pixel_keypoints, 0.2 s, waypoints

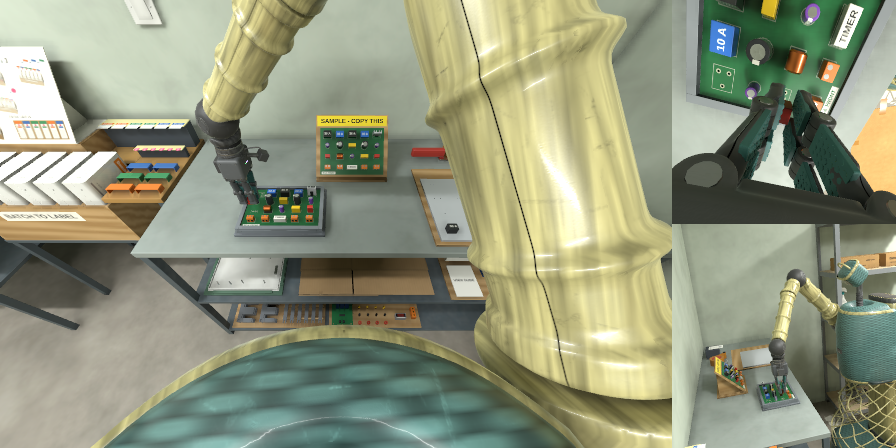R -256 -81 686, 1 66 76, -1 76 -65, 11. Base. Camera 554, 0 -65 -76

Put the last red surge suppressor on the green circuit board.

R401412518415460510413467521 B500500500
